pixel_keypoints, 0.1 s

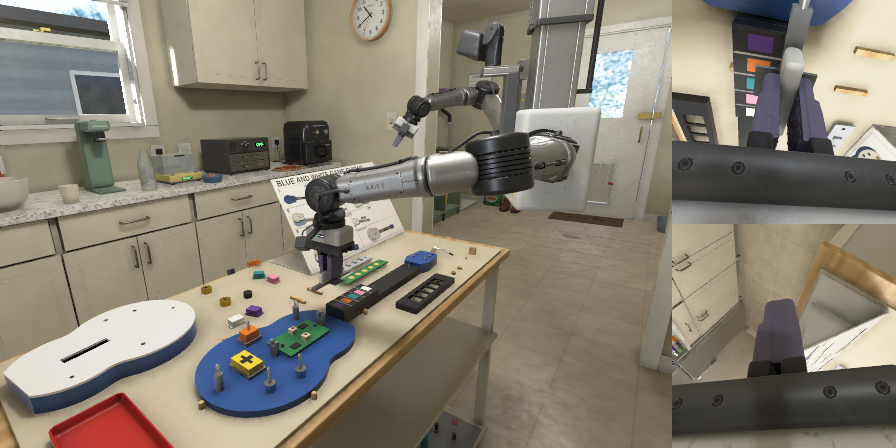R 256 -343 1571, -48 80 37, 84 54 -8, 0. L -11 102 812, 4 96 27, -76 -15 63, 11. Base. Camera 436, -3 -96 -27

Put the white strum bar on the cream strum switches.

R574341500 L480497444479578442485581450 B500500500
